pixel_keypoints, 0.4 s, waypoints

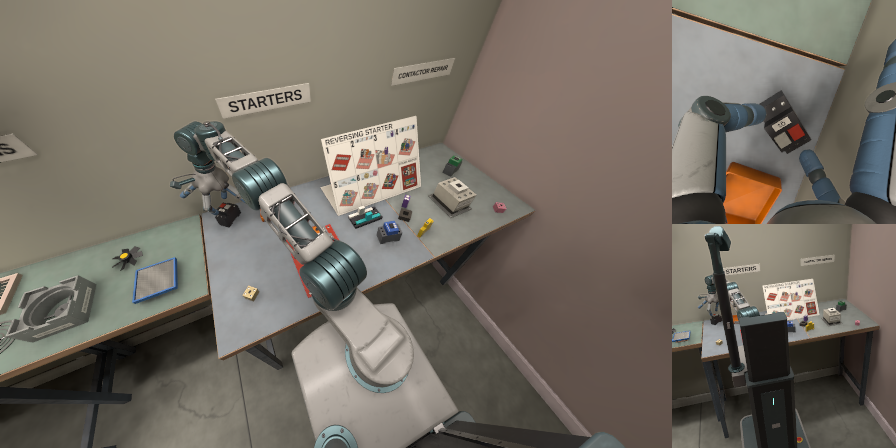R -429 -77 825, -13 62 78, 7 -77 63, 60, tips 0 -40 157, 124 0 138, 0 40 157, -124 0 138. Base. Camera 697, 0 -63 -78

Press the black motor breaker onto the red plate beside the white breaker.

R376429512381475516389456507t500500500i500500500m500500500r500500500 B500500500
